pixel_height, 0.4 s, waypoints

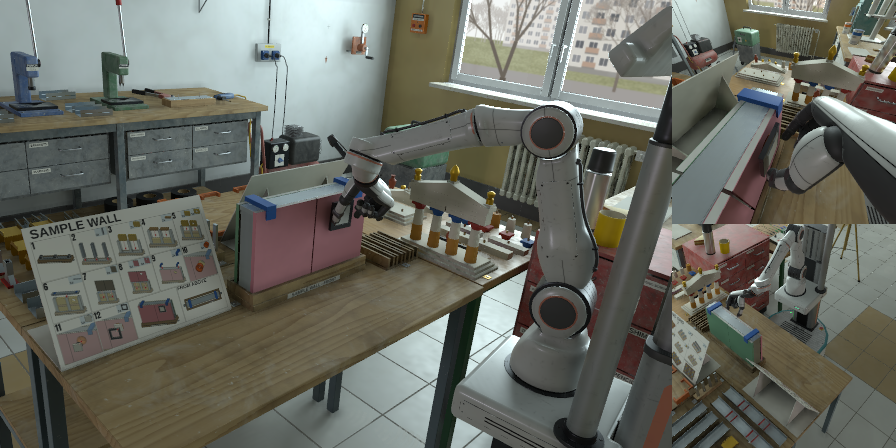R 85 551 1479, -37 88 31, 70 4 71, 41, tips 22 23 177, 22 108 178, 9 62 105, -14 57 94, -31 56 84. Base. Camera 759, 3 36 93, 100 -9 0

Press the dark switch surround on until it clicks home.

R348214208500500500489t500509500i500492500m500500499r500500500l500500500 B500500500
